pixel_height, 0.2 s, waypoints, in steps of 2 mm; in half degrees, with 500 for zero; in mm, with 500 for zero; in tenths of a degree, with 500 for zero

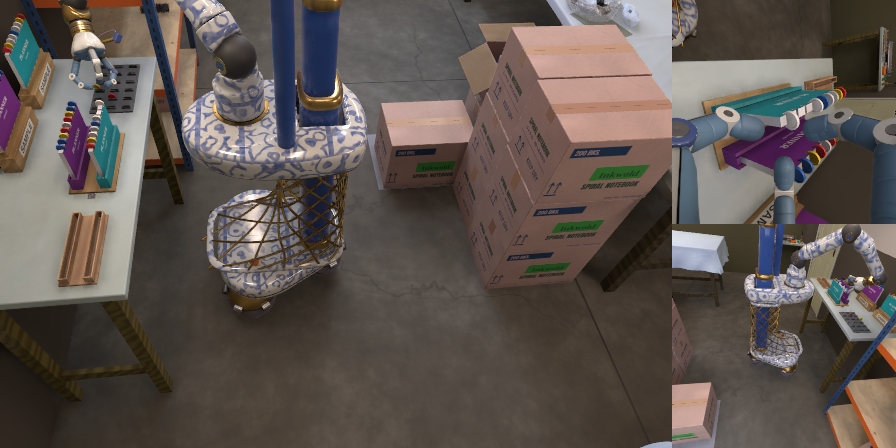R -612 977 1173, 32 58 -75, -52 -56 -65, 36, tips 0 -26 133, 22 13 133, -22 13 132. Base. Camera 1915, 4 80 59, 100 -6 0

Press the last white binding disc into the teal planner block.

R098084472513491510501t500500500i500500500m499500500 B500500500
